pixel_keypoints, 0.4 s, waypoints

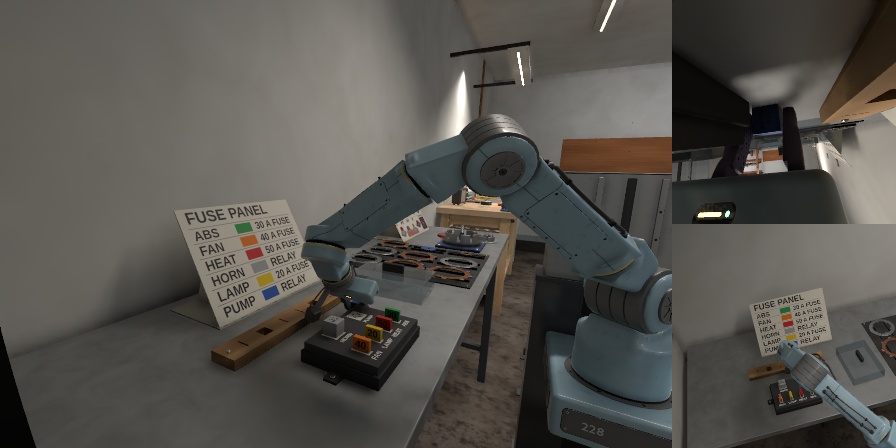R 32 185 757, 27 74 62, -86 -10 50, 34. Base. Camera 323, 2 -99 -16

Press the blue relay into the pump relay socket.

R499567503524623501504614502 B500500500
